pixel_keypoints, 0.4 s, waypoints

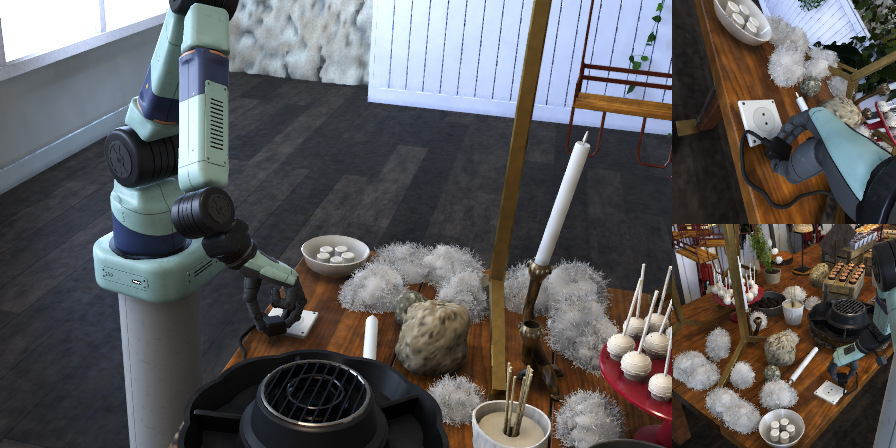R -105 162 1364, 2 96 28, 90 -14 42, 29, tips 15 25 124, 23 69 125, 5 69 125, -10 40 60, -21 40 54. Camera 747, 4 -91 -41

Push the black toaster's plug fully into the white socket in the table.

R434537499427641501446634497t505545479i498477492m500476490r500501497l500500498
